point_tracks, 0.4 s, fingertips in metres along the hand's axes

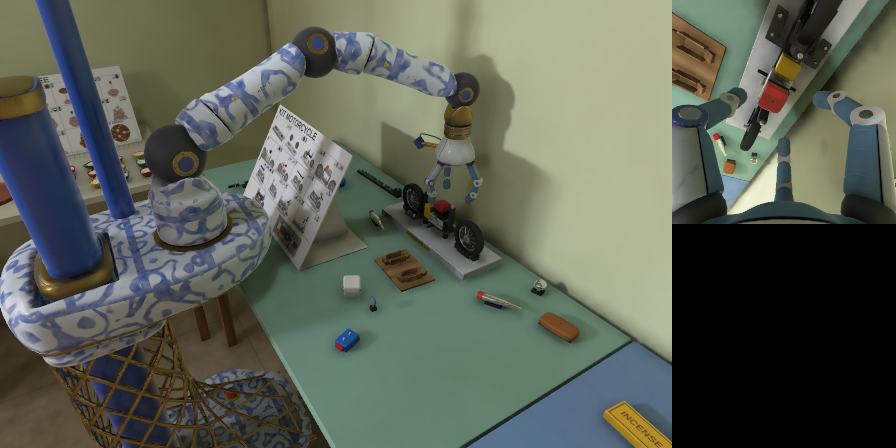R 280 -76 1098, 4 84 54, 88 -28 37, 80, tips 0 -54 147, 39 23 147, -39 23 147. Base. Camera 674, -3 -84 -54
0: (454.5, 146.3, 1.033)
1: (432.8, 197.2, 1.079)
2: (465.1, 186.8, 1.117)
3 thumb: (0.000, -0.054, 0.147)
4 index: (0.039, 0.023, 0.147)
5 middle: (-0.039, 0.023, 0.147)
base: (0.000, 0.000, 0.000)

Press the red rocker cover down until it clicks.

0: (452.9, 146.7, 1.033)
1: (434.0, 196.8, 1.082)
2: (461.3, 188.0, 1.114)
3 thumb: (0.000, -0.045, 0.147)
4 index: (0.032, 0.019, 0.147)
5 middle: (-0.032, 0.019, 0.147)
